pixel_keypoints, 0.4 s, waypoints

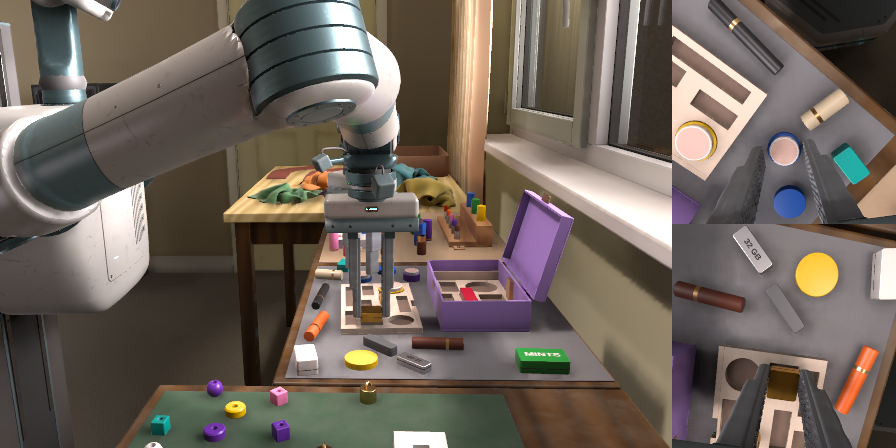R 52 121 877, 2 97 23, -100 2 2, 30. L 47 73 1096, 2 97 23, -70 -15 70, 40. Base. Camera 1091, -2 -97 -23

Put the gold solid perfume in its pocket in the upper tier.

R535506499549624500519624499 L524466501 B500500500
